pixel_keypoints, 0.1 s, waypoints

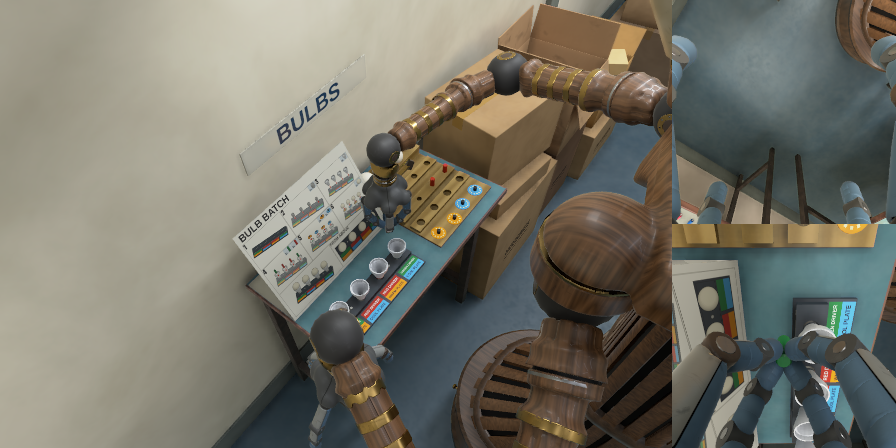R 148 -5 1373, 12 61 78, 8 78 -62, 10, tips 0 -15 178, 15 0 178, 0 14 179, -14 0 178. L 34 345 950, 12 61 78, 66 -63 40, 195, tips 0 110 179, 110 0 179, 0 -110 179, -110 0 179. Base. Camera 1219, -11 -61 -78

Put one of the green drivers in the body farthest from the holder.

R540474477540510476542518480t500508496i489500493m501488493r512500493 L510724500549697500479823500 B500500500
